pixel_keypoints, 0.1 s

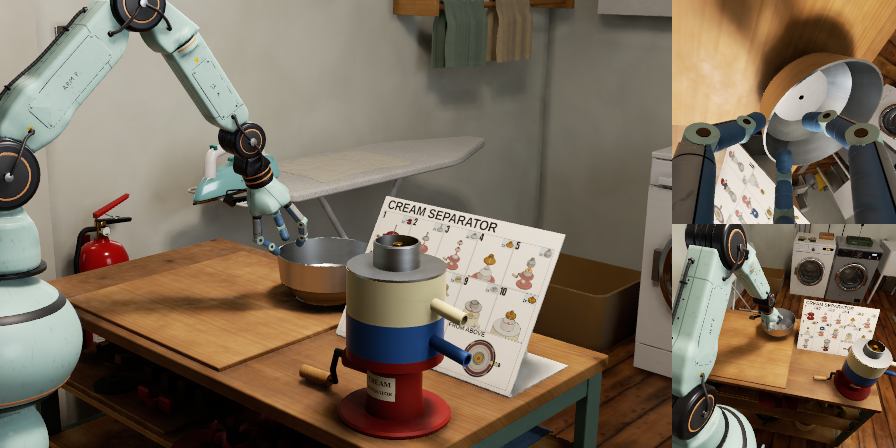R -105 36 2002, 32 82 48, 72 -54 44, 42, tips 0 -29 147, 25 15 147, -25 14 147. Base. Camera 721, 0 -97 -26

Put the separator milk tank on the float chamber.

R428457503438539504458517502t500500500i500500500m500500500
